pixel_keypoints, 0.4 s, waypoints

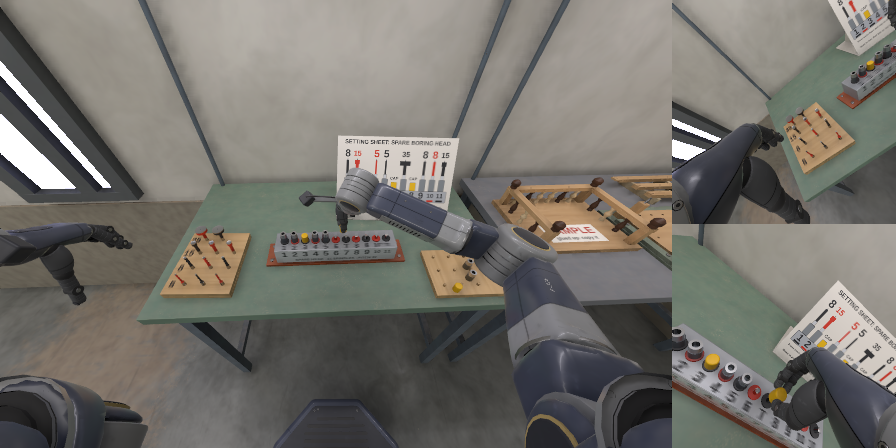R 20 2 654, 0 70 71, -4 -71 70, 13, tips 15 30 124, 24 57 125, 7 58 125, -10 43 56, -22 42 51. L -439 84 422, 0 70 72, 0 72 -70, 96, tips 15 12 123, 21 -106 124, 4 -106 125, -13 -107 122, -28 -104 102. Base. Head 0 46. Camera 615, 0 -70 -72

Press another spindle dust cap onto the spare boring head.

R499452513499504519499497505t502516495i498493498m499492497r500500500l501500501 L209498499 B500500500
